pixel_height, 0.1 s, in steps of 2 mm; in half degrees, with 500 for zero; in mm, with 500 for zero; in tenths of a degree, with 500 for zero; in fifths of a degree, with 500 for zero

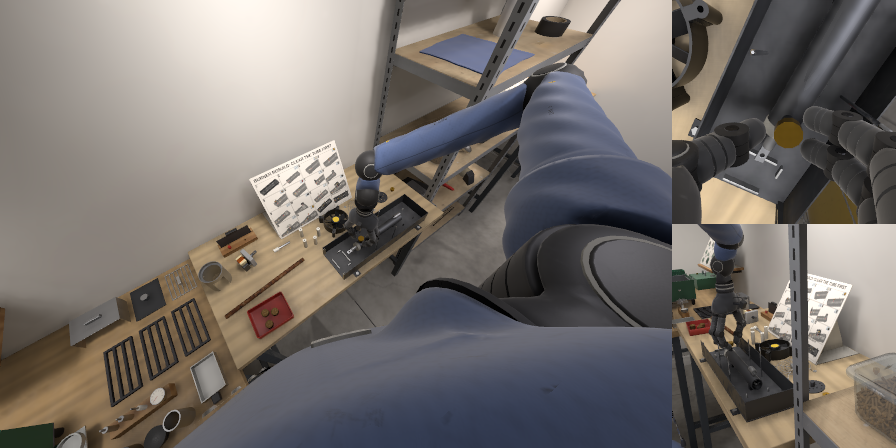R 99 797 487, 0 100 0, 89 0 -45, 31, tips 0 -27 177, 15 25 178, -15 26 178. Base. Head -24 55. Camera 1727, 0 82 57, 100 0 0

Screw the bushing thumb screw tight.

R359237465500452500500t500500500i500500500 B500500500
